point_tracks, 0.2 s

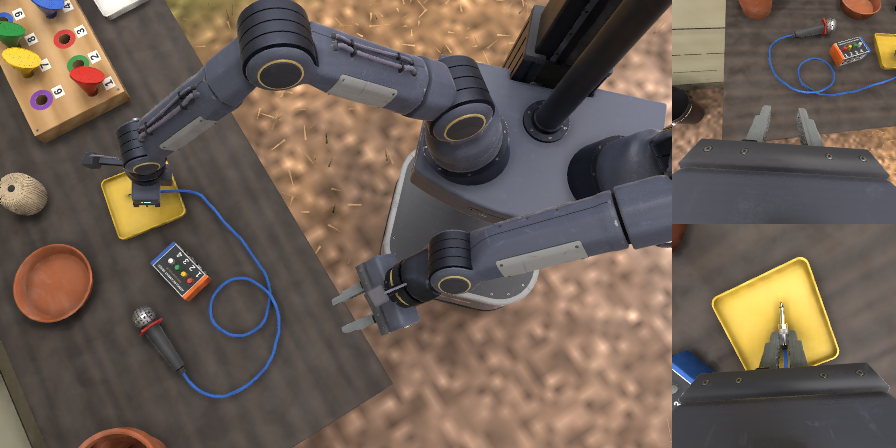R -374 -64 1072, -27 27 92, -9 -96 25, 11. L 16 146 875, -65 42 63, -35 -91 24, 36. Camera 1039, 0 -26 -97
0: (144.6, 169.1, 0.961)
1: (148.2, 198.3, 1.068)
2: (148.2, 183.4, 1.076)
10: (398.1, 287.1, 0.798)
11: (338.8, 296.1, 0.881)
12: (351.0, 328.7, 0.868)

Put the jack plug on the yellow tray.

0: (144.8, 169.0, 0.962)
1: (148.3, 205.6, 1.064)
2: (148.2, 176.1, 1.080)
10: (398.0, 287.0, 0.798)
11: (338.8, 296.0, 0.881)
12: (350.9, 328.6, 0.868)
